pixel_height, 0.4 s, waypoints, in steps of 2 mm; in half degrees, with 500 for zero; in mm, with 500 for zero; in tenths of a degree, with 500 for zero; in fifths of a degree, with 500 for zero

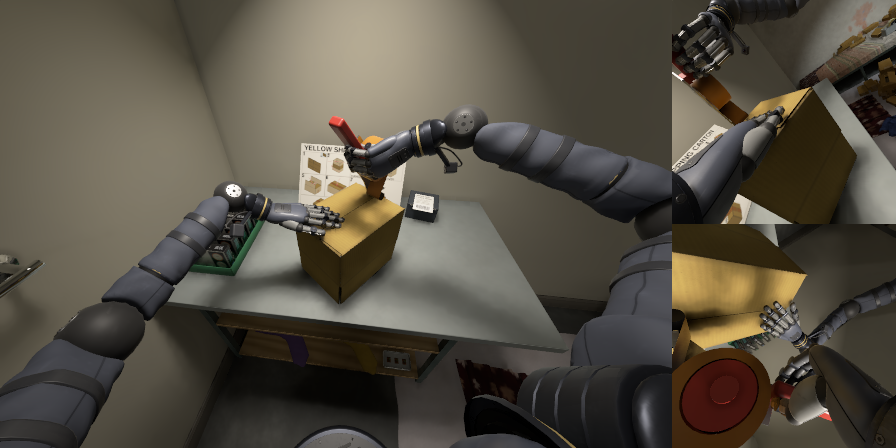R 52 229 511, -60 13 79, -62 55 -56, 17, tips 14 26 125, 21 56 124, 3 59 125, -13 60 122, -31 62 110. L -76 441 435, 34 94 4, -93 34 -12, 29, tips 55 -104 74, 26 -143 98, 3 -153 103, -18 -144 98, -40 -125 83. Base. Head -19 41. Camera 1398, 0 66 75, 100 0 0

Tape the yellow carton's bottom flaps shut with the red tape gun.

R340168575504498494484t514541481i499492497m501493497r501494498l502493498 L307240475499500503486t500500501i501500498m500510510r501501501l500500501 B500500500 E501500
